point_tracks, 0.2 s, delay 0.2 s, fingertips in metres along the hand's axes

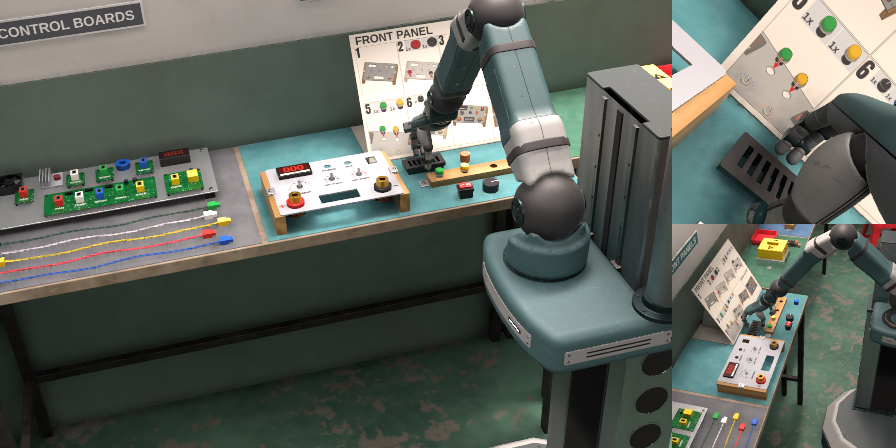R 201 -153 2144, 6 83 56, -24 -53 81, 51, tips 15 14 124, 21 80 125, 4 80 125. Base. Camera 1117, -6 -83 -56
0: (421.6, 109.7, 2.077)
1: (427.2, 163.8, 2.115)
2: (417.3, 149.2, 2.173)
3 thumb: (0.015, 0.014, 0.124)
4 index: (0.021, 0.080, 0.125)
5 middle: (0.004, 0.080, 0.125)
base: (0.000, 0.000, 0.000)

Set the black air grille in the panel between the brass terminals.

0: (421.6, 113.8, 2.082)
1: (427.0, 167.5, 2.121)
2: (417.5, 153.3, 2.177)
3 thumb: (0.015, 0.016, 0.124)
4 index: (0.021, 0.077, 0.125)
5 middle: (0.004, 0.078, 0.125)
